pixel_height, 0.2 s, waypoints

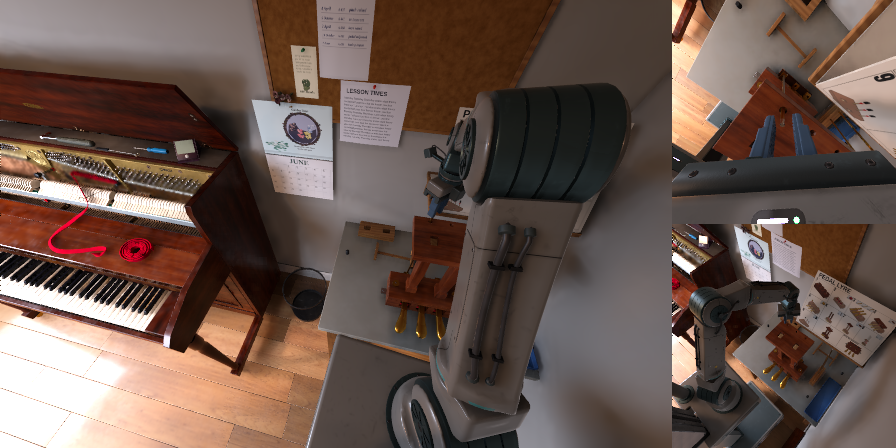R 289 503 479, 0 100 -1, 84 0 54, 20. Base. Camera 920, 0 76 65, 100 0 0

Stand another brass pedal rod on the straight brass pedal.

R444205441501500501500
